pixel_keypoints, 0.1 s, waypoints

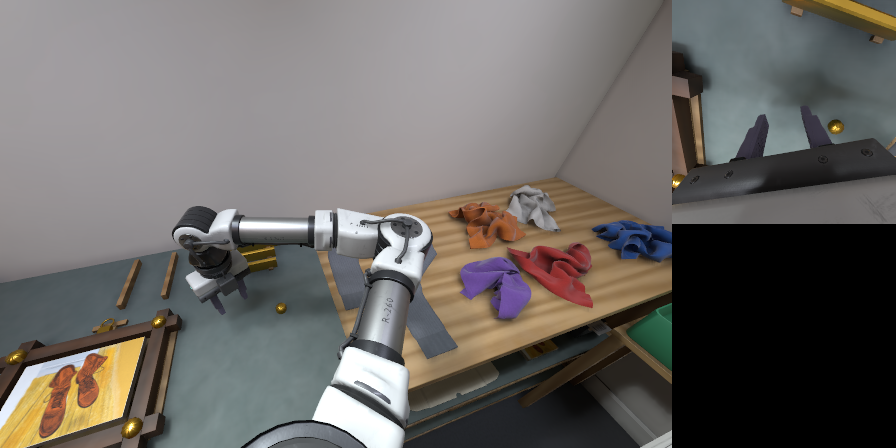R -245 181 592, 1 77 64, 71 -45 54, 46. Base. Camera 1426, 0 -77 -64

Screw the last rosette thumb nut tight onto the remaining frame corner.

R408560505409625500431596509 B500500500
